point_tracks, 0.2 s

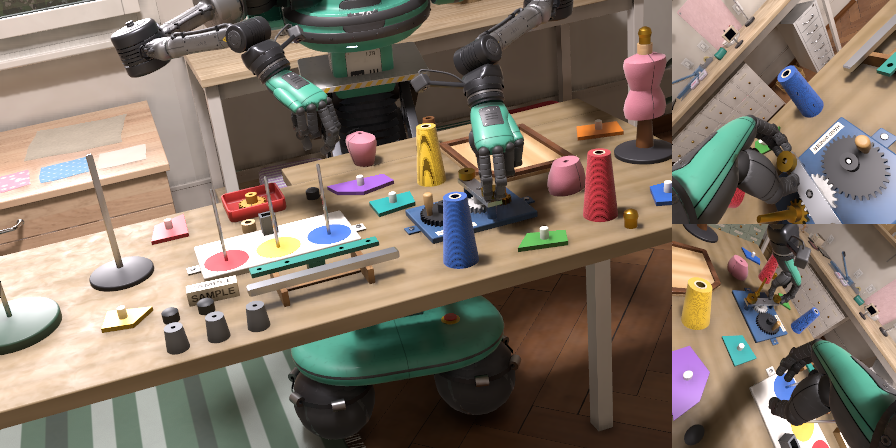R -33 -140 1571, 14 89 42, 77 17 -61, 30, tips 15 24 125, 24 69 125, 6 69 126, -10 40 66, -22 39 60. L 253 -59 1480, 13 90 43, -7 -42 90, 31, tips 16 -23 124, 23 -69 125, 6 -70 126, -10 -42 58, -22 -41 53. Camera 671, -14 -90 -42
0: (305.5, 76.9, 1.520)
1: (305.3, 141.3, 1.586)
2: (327.0, 144.6, 1.555)
3: (0.015, 0.024, 0.125)
4: (0.024, 0.069, 0.125)
5: (0.006, 0.069, 0.126)
6: (-0.010, 0.040, 0.066)
7: (-0.022, 0.039, 0.060)
10: (484.2, 118.4, 1.429)
11: (484.8, 181.3, 1.504)
12: (492.0, 193.2, 1.457)
13: (0.016, -0.023, 0.124)
14: (0.023, -0.069, 0.125)
15: (0.006, -0.070, 0.126)
16: (-0.010, -0.042, 0.058)
17: (-0.022, -0.041, 0.053)

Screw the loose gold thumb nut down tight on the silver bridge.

0: (305.4, 76.9, 1.520)
1: (305.2, 141.4, 1.586)
2: (327.0, 144.6, 1.555)
3: (0.015, 0.024, 0.124)
7: (-0.021, 0.039, 0.060)
10: (484.1, 118.5, 1.428)
11: (477.8, 183.1, 1.500)
12: (499.0, 191.7, 1.459)
14: (0.023, -0.071, 0.125)
15: (0.006, -0.070, 0.125)
16: (-0.009, -0.039, 0.062)
17: (-0.021, -0.040, 0.058)
